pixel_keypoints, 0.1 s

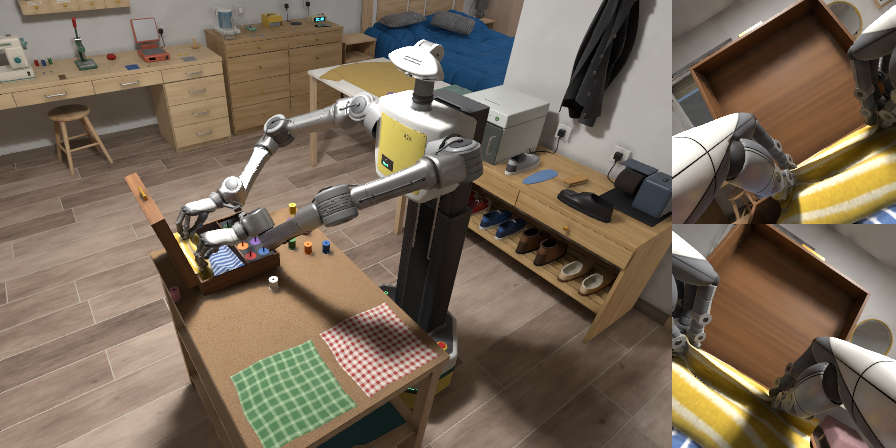R -525 38 1553, -44 88 17, -68 -21 -70, 0, tips 18 45 135, 27 55 136, 5 56 136, -11 52 131. L -444 117 1453, -55 78 32, 69 20 70, 0, tips 18 -45 135, 25 -56 136, 3 -51 135, -11 -50 131. Base. Camera 1054, 2 -81 -59

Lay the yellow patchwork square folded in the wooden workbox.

R364469500t502519490i495493496m502501498r500508501 L381509500367552500362551500t501482491i498507496m503499498r500488502 B500500500
